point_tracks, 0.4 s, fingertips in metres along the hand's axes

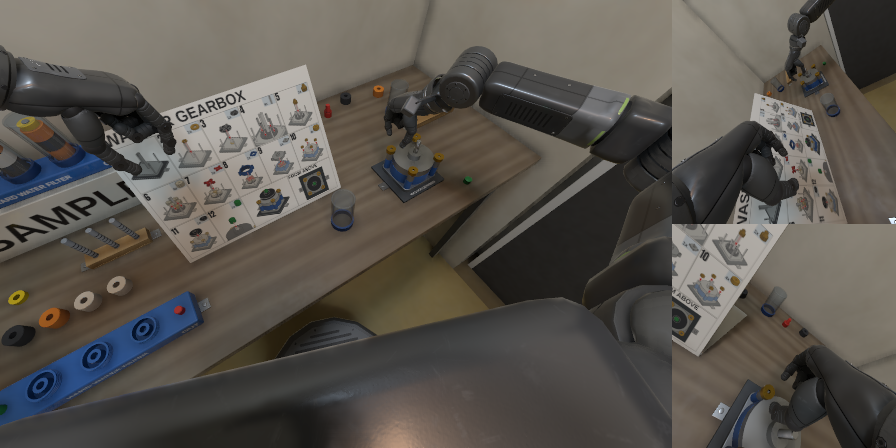R 151 -219 634, -1 49 87, -54 -73 41, 22, tips 15 21 124, 15 72 125, 6 44 74, -10 40 66, -21 40 59. L -263 -96 357, 0 49 87, -67 65 -37, 21, tips 15 -21 125, 15 -72 126, 6 -43 74, -10 -40 66, -21 -39 60. Base. Head -12 59. Camera 567, 1 -49 -87
0: (407.6, 90.6, 0.530)
1: (400.7, 140.9, 0.625)
2: (390.1, 131.1, 0.643)
3 thumb: (0.015, 0.021, 0.124)
4 index: (0.015, 0.072, 0.125)
5 middle: (0.006, 0.044, 0.074)
6 ring: (-0.010, 0.040, 0.066)
7 little: (-0.021, 0.040, 0.059)
10: (72.7, 68.1, 0.252)
11: (135.1, 163.3, 0.349)
12: (162.6, 147.2, 0.365)
13 thumb: (0.015, -0.021, 0.125)
14 index: (0.015, -0.072, 0.126)
15 middle: (0.006, -0.043, 0.074)
16 ring: (-0.010, -0.040, 0.066)
17 little: (-0.021, -0.039, 0.060)
base: (0.000, 0.000, 0.000)
head: (-0.208, 1.027)

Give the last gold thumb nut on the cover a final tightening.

0: (404.2, 95.9, 0.541)
1: (398.3, 144.3, 0.637)
2: (387.2, 135.1, 0.653)
6 ring: (-0.010, 0.040, 0.065)
7 little: (-0.021, 0.040, 0.060)
10: (72.5, 68.0, 0.252)
11: (135.0, 163.3, 0.349)
12: (162.5, 147.2, 0.364)
